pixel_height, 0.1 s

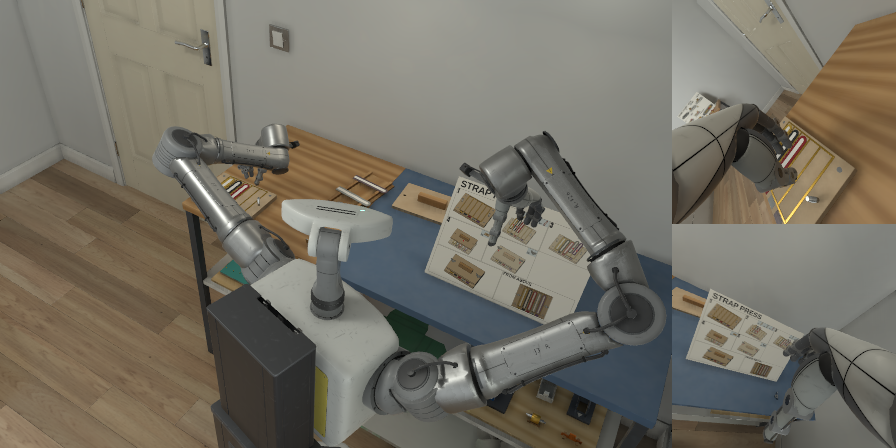R 413 854 1007, -1 100 -1, 77 1 64, 104, tips 9 -10 133, 25 112 135, 7 113 135, -11 113 131. L -226 1159 1585, -12 99 -6, 65 3 -76, 30, tips 15 -27 134, 26 -74 135, 7 -74 136, -10 -43 71. Base. Camera 1258, 2 65 76, 100 -4 0

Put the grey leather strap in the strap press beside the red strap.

R506227404t500500500i500500500r500500500 L272175102501531497500t500500500i500501500m500501500r500500499 B500500500
